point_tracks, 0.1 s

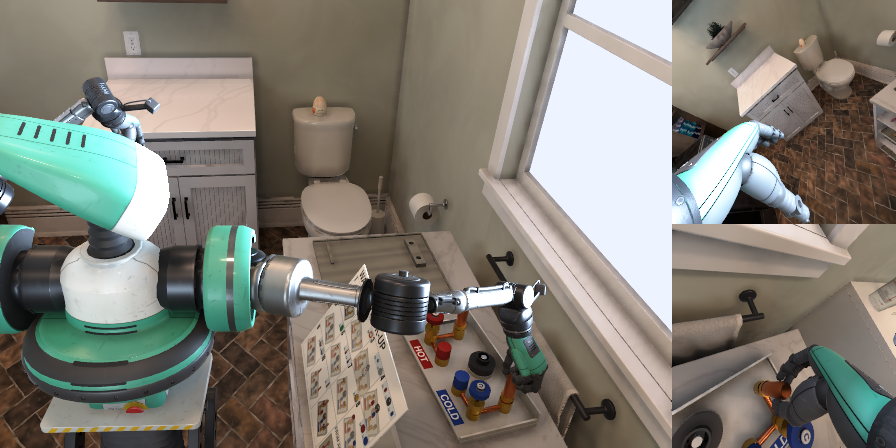R 402 343 1232, -22 70 68, 63 63 -44, 25, tips 13 26 124, 23 66 125, 7 67 125, -10 43 56, -22 41 51. L -501 -169 1363, -4 83 56, 6 56 -83, 96, tips 15 12 123, 21 -106 124, 4 -106 125, -13 -107 122, -28 -104 102. Base. Camera 1884, 4 -83 -56
0: (539.3, 346.8, 1.150)
1: (506.3, 368.2, 1.242)
2: (522.0, 383.5, 1.222)
3: (0.013, 0.026, 0.124)
4: (0.023, 0.066, 0.125)
5: (0.007, 0.067, 0.125)
6: (-0.010, 0.043, 0.056)
7: (-0.022, 0.041, 0.051)
10: (125.0, 109.7, 1.295)
11: (127.4, 166.3, 1.315)
12: (138.8, 144.9, 1.410)
13: (0.015, 0.012, 0.123)
14: (0.021, -0.106, 0.124)
15: (0.004, -0.106, 0.125)
16: (-0.013, -0.107, 0.122)
17: (-0.028, -0.104, 0.102)
base: (0.000, 0.000, 0.000)

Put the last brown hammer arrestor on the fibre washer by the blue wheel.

0: (544.2, 344.4, 1.160)
1: (505.1, 370.4, 1.235)
2: (523.5, 380.8, 1.231)
4: (0.023, 0.067, 0.125)
6: (-0.010, 0.043, 0.055)
7: (-0.021, 0.041, 0.051)
10: (125.3, 109.7, 1.297)
11: (127.7, 166.3, 1.316)
12: (139.0, 144.9, 1.412)
